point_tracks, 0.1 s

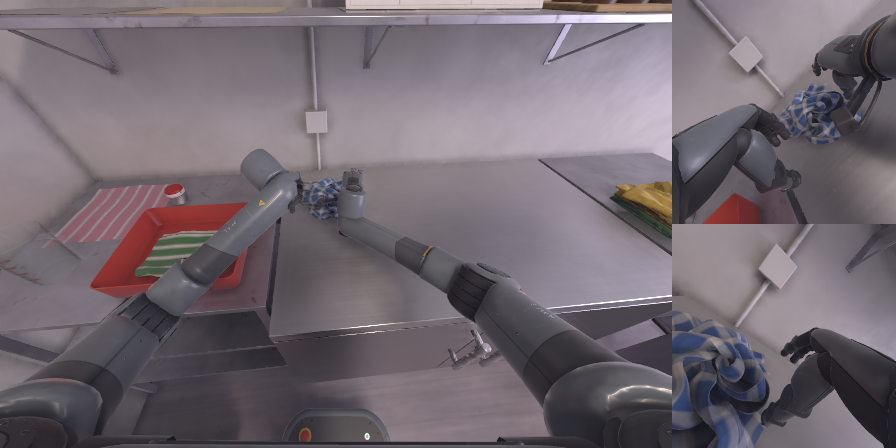R 46 -119 809, 6 23 97, 9 -97 22, 84, tips 16 -4 124, 28 97 125, 6 97 125, -17 97 121. L -126 -72 688, 0 62 78, -10 78 -62, 50, tips 16 -13 124, 27 -80 124, 6 -79 125, -16 -80 121. Base. Head 0 46. Camera 558, 0 -70 -72
0: (347.6, 175.7, 0.692)
1: (346.6, 203.7, 0.797)
2: (348.9, 176.7, 0.820)
3: (0.016, -0.004, 0.124)
4: (0.028, 0.097, 0.125)
5: (0.006, 0.097, 0.125)
6: (-0.017, 0.097, 0.121)
10: (287.3, 167.6, 0.594)
11: (291.4, 207.8, 0.666)
12: (296.2, 191.6, 0.710)
13: (0.016, -0.013, 0.124)
14: (0.027, -0.080, 0.124)
15: (0.006, -0.079, 0.125)
16: (-0.016, -0.080, 0.121)
base: (0.000, 0.000, 0.000)
head: (0.002, 0.800)

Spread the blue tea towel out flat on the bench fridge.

0: (347.3, 176.2, 0.694)
1: (346.3, 204.2, 0.799)
2: (348.6, 177.2, 0.822)
10: (287.1, 167.6, 0.594)
11: (291.2, 207.9, 0.666)
12: (296.1, 191.5, 0.710)
13: (0.017, -0.014, 0.124)
14: (0.026, -0.080, 0.124)
16: (-0.015, -0.080, 0.121)
head: (0.005, 0.799)
